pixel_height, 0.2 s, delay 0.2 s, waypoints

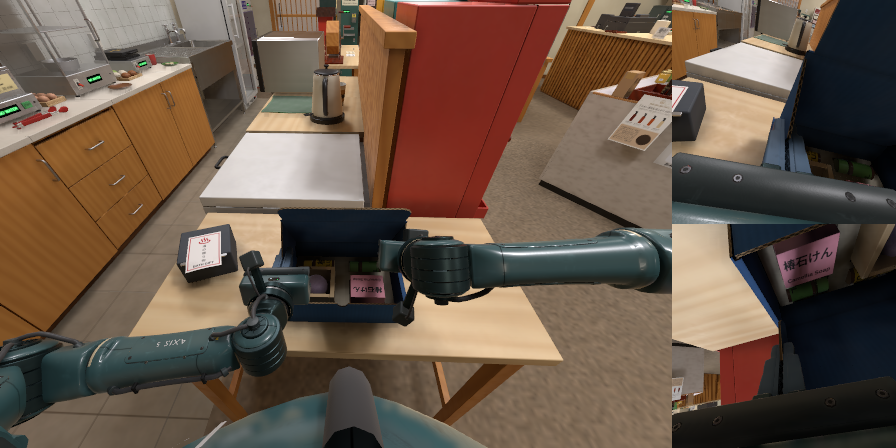R 128 382 348, 3 68 73, -100 -4 8, 2. L -101 398 359, 0 22 98, 100 -3 1, 2. Base. Camera 535, 0 66 75, 100 0 0

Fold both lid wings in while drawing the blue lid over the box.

R400254150502501500498 L285258124500499499498 B500500500
